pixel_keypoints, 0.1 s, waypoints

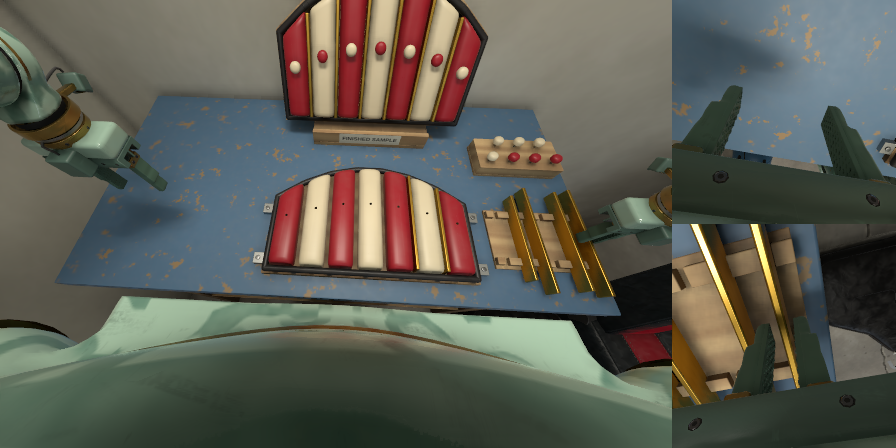R 534 27 468, 0 40 92, 100 5 -3, 18. L -364 -77 413, 0 40 91, 100 5 -2, 68. Base. Head 3 66. Camera 472, 0 -41 -91

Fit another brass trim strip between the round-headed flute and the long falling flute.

R830479501747517500758518501 L232360501326438500280435500 B500500500 E502499
